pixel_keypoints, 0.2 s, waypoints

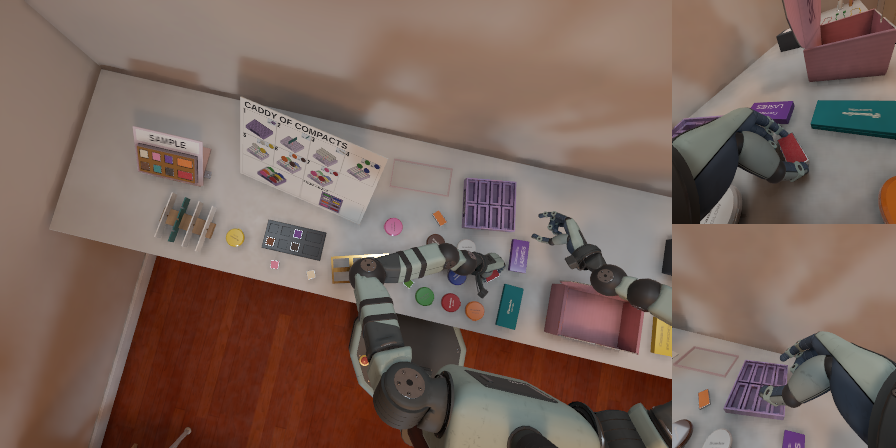R 526 6 1008, -62 -15 77, 37 -92 13, 28, tips 13 11 104, 13 68 105, 5 36 63, -8 34 55. L 482 157 1206, 26 52 81, -86 51 -5, 27, tips 12 -11 104, 13 -65 105, 5 -36 58, -9 -34 52. Base. Camera 1239, -1 -12 -99

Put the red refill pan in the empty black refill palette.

R753513500698517499705487500t500500500i500500500m500500500r500500500 L650548481645577483652567483t502481497i502516497m500500497r500500498 B500500500
